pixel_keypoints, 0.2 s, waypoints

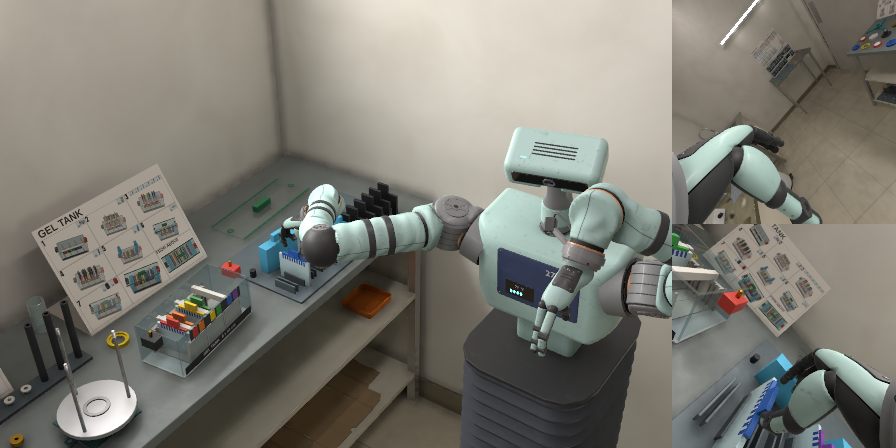R -113 62 2186, -2 81 58, -81 -36 47, 27, tips 13 12 105, 12 67 105, 6 37 62. L 338 169 1291, 4 84 54, 62 -44 64, 81, tips 13 10 103, 18 -89 104, 3 -90 105. Base. Camera 2203, -4 -84 -54

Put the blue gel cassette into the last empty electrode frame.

R456483503463542503451533502t500504500i500496500m500500500 L721566500 B500500500
